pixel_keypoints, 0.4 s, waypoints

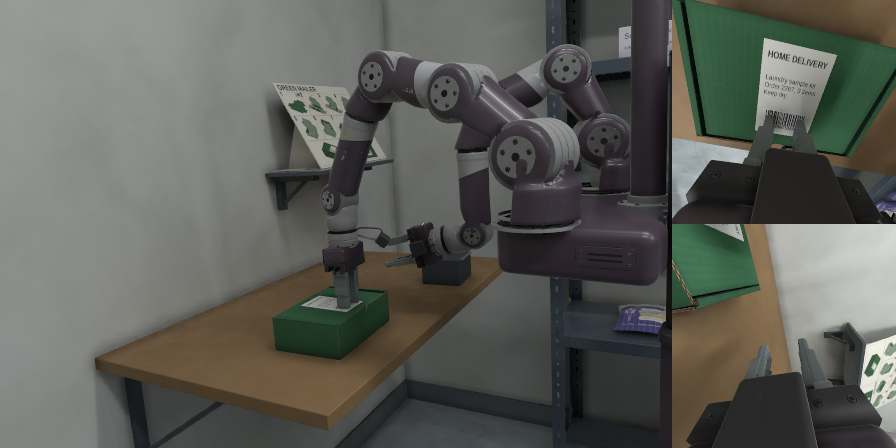R 129 71 1328, -82 23 52, -29 -96 -3, 40. L 26 164 1178, 8 98 16, 48 -18 86, 30. Base. Camera 433, -8 -98 -16

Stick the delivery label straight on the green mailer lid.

R595526501555560501547524501 L509519494515594497505605497 B500500500
